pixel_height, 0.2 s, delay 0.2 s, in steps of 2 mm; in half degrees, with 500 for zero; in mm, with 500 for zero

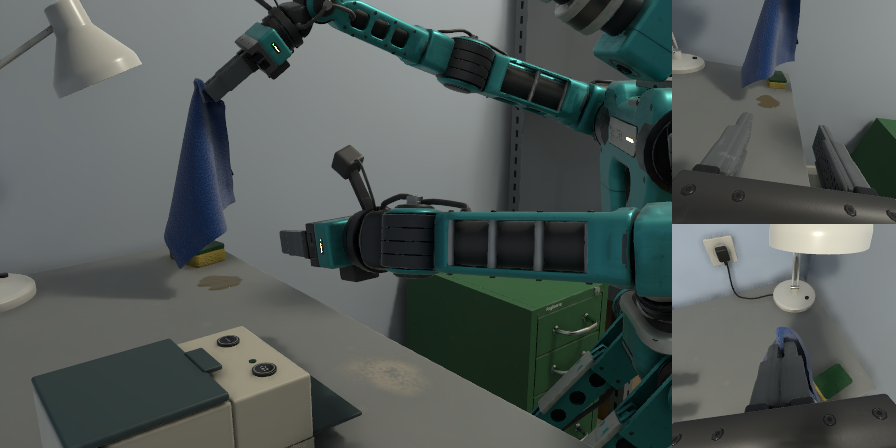R -188 49 993, -77 61 -19, -35 -15 93, 4. L -33 222 761, -49 21 85, 87 0 50, 65. Camera 1161, -1 26 97, 100 3 0

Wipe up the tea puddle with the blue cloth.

R226130524490507499496
